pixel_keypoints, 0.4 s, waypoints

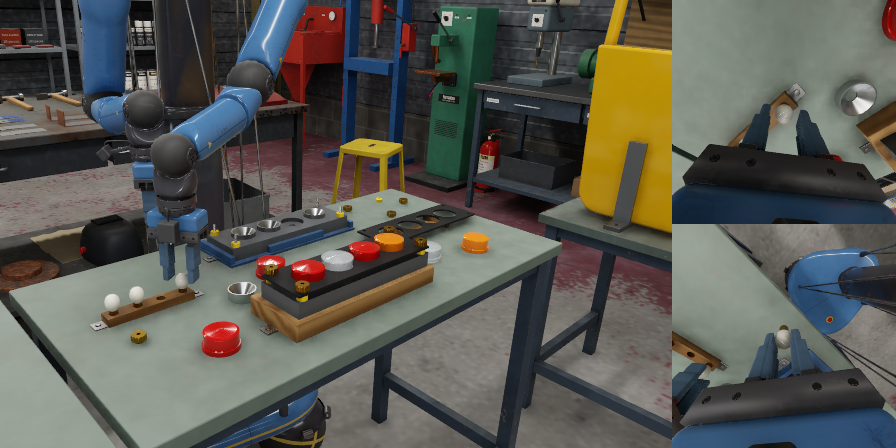R -385 -18 1225, -3 93 36, -14 -36 92, 21. L -285 91 1071, -3 93 35, 98 10 -18, 38. Base. Camera 525, 3 -94 -35

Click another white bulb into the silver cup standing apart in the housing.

R313403500316490504319482497 L341482501354576502337572499
